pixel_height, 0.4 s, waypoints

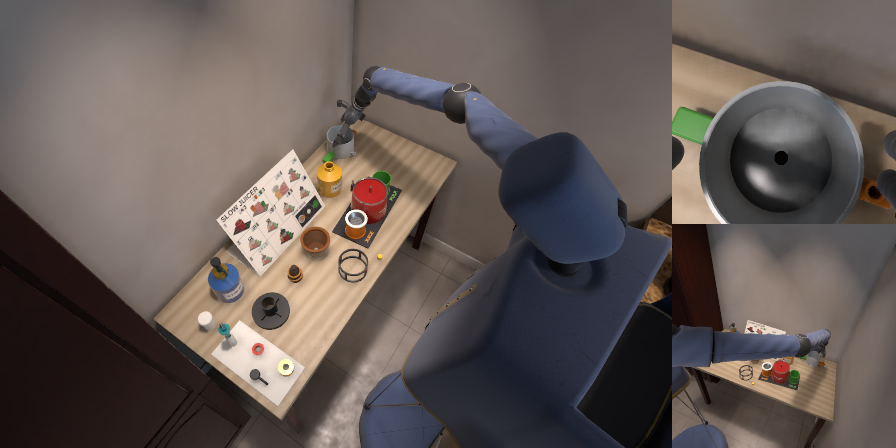R 18 1294 1384, -40 91 13, 32 0 95, 139, tips 0 -82 177, 15 80 179, -15 79 179. Base. Camera 1418, 0 83 56, 100 0 0

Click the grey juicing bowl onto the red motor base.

R339136086500500500499t500501500i500500500m500500500
